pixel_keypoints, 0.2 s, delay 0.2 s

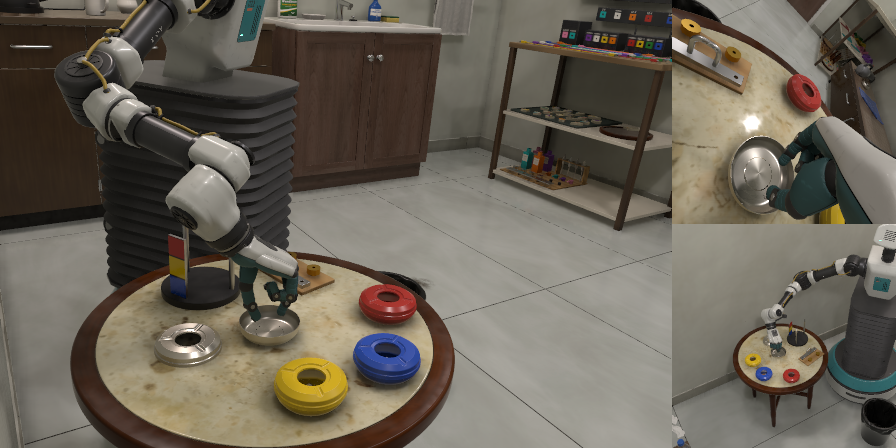R -104 135 914, -3 95 32, 89 -12 43, 15, tips 15 25 125, 15 67 126, 7 44 74, -10 40 66, -22 40 59. Base. Camera 1030, 6 -92 -38

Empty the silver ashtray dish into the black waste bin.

R431519498425628498439625491t501509499i501490499r500500500l500500500 B500500500
